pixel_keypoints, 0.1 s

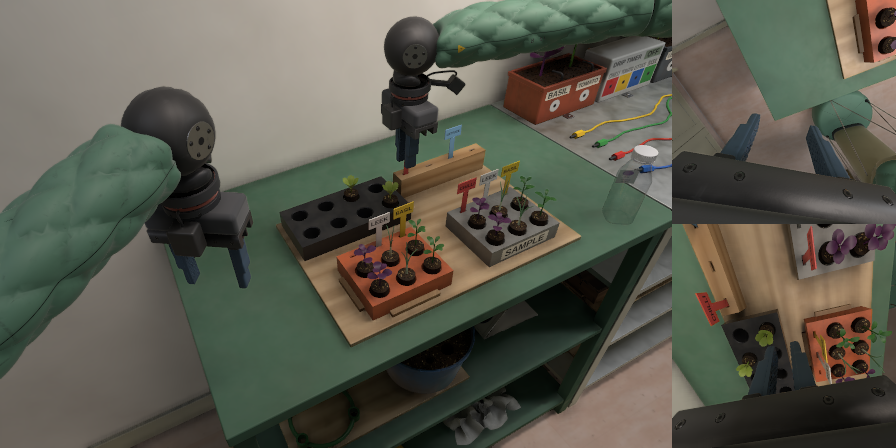R 132 -125 870, 6 75 65, 45 57 -69, 18. L -153 65 597, 6 75 66, 99 6 -16, 60. Camera 670, -6 -75 -66

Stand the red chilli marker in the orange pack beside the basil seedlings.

R573296548564375544575388545 L357466501411577501353571501
